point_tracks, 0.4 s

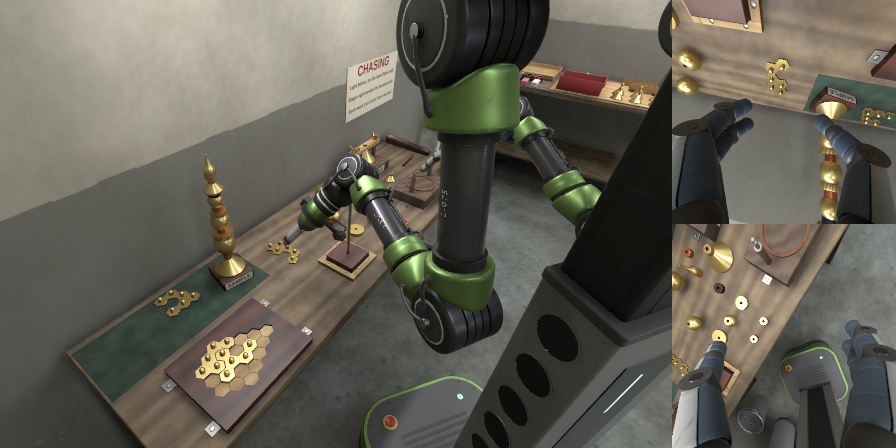R 329 -152 1059, -18 57 80, 98 15 12, 126, tips 0 -75 146, 12 74 147, -12 74 147. L -91 17 909, -40 35 85, -62 58 -53, 68, tips 0 43 146, 12 -43 147, -12 -42 147. Base. Camera 736, 2 -79 -61
0: (467.1, 139.7, 0.963)
1: (423.8, 166.7, 1.050)
2: (471.3, 174.8, 1.067)
3: (0.000, -0.075, 0.146)
4: (0.012, 0.074, 0.147)
5: (-0.012, 0.074, 0.147)
10: (315.9, 211.7, 0.808)
11: (286.5, 240.4, 0.885)
12: (310.2, 219.6, 0.933)
13: (0.000, 0.043, 0.146)
14: (0.012, -0.043, 0.147)
15: (-0.012, -0.042, 0.147)
base: (0.000, 0.000, 0.000)

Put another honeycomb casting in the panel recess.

0: (467.0, 139.7, 0.963)
1: (423.8, 166.7, 1.050)
2: (471.2, 174.8, 1.067)
10: (281.2, 172.3, 0.829)
11: (265.5, 209.7, 0.906)
12: (282.8, 197.1, 0.942)
13: (0.000, 0.027, 0.144)
14: (0.012, -0.028, 0.146)
15: (-0.012, -0.027, 0.146)
